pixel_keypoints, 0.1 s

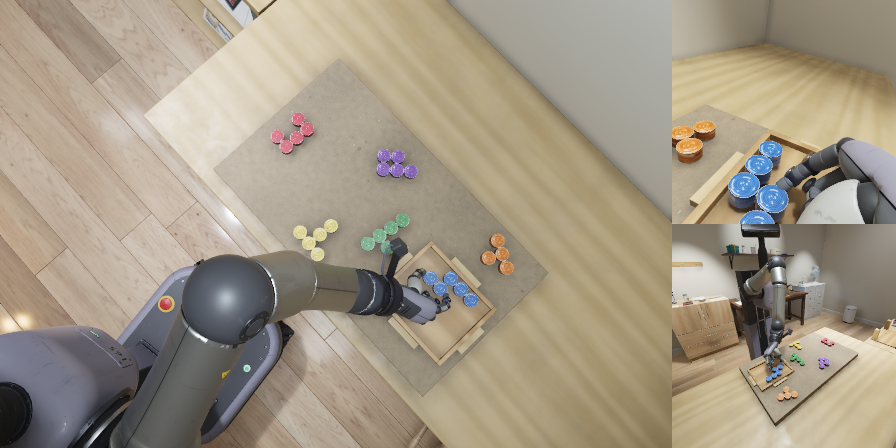R 172 109 939, 44 -30 85, 68 73 -9, 30, tips 12 9 105, 13 66 106, 5 37 53, -9 36 46. Base. Camera 998, 1 -13 -99

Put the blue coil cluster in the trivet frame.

R575637506590581505602602506t500512499i500488498m500500500r500500500 B500500500
